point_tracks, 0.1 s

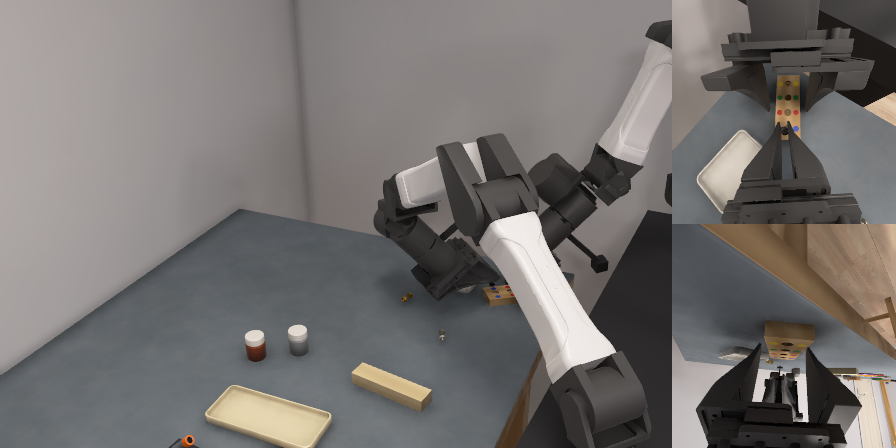R 317 114 1267, -66 70 26, 12 44 -89, 60. L 270 86 1250, 67 58 45, 21 43 -88, 9. Camera 703, -5 -89 -45
0: (567.8, 240.4, 1.236)
1: (508.9, 276.6, 1.303)
2: (524.5, 300.6, 1.232)
10: (449.7, 233.1, 1.196)
11: (495.2, 277.5, 1.237)
12: (488.4, 269.0, 1.263)

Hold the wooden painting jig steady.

0: (568.1, 241.1, 1.237)
1: (511.4, 280.6, 1.294)
2: (522.5, 297.7, 1.243)
10: (451.5, 236.0, 1.198)
11: (495.8, 278.9, 1.243)
12: (491.1, 273.2, 1.261)
